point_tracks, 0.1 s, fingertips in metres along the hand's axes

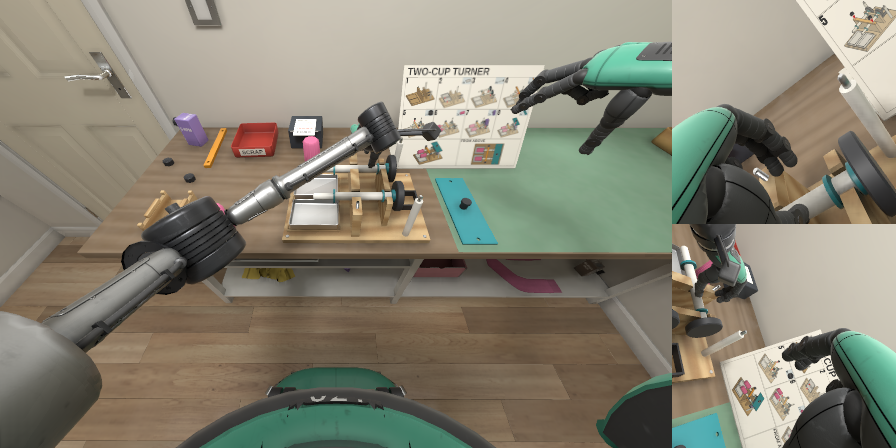R 348 -159 358, 6 24 97, -69 -69 22, 96, tips 15 -12 123, 24 105 124, 6 106 125, -10 40 69, -22 39 62. L 93 -181 602, 2 40 92, -1 92 -40, 32, tips 15 -23 124, 23 -70 125, 6 -70 125, -10 -40 66, -22 -39 59. Base. Head 0 46. Camera 495, 0 -62 -78
0: (651.2, 48.8, 0.242)
1: (586.9, 146.0, 0.345)
2: (521.5, 102.7, 0.370)
3 thumb: (0.015, -0.012, 0.123)
4 index: (0.024, 0.105, 0.124)
5 middle: (0.006, 0.106, 0.125)
6 ring: (-0.010, 0.040, 0.069)
7 little: (-0.022, 0.039, 0.062)
10: (376.3, 118.7, 0.492)
11: (370.1, 163.4, 0.591)
12: (369.0, 148.0, 0.612)
13 thumb: (0.015, -0.023, 0.124)
14 index: (0.023, -0.070, 0.125)
15 middle: (0.006, -0.070, 0.125)
16 ring: (-0.010, -0.040, 0.066)
17 little: (-0.022, -0.039, 0.059)
base: (0.000, 0.000, 0.000)
head: (0.000, 0.800)

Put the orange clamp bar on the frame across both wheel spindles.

0: (651.1, 48.8, 0.242)
1: (586.9, 145.9, 0.345)
2: (521.4, 102.7, 0.370)
4 index: (0.023, 0.106, 0.124)
6 ring: (-0.010, 0.040, 0.066)
7 little: (-0.021, 0.039, 0.060)
10: (372.1, 116.3, 0.485)
11: (366.1, 162.0, 0.584)
12: (365.6, 146.4, 0.605)
15 middle: (0.007, -0.070, 0.125)
17 little: (-0.021, -0.039, 0.059)
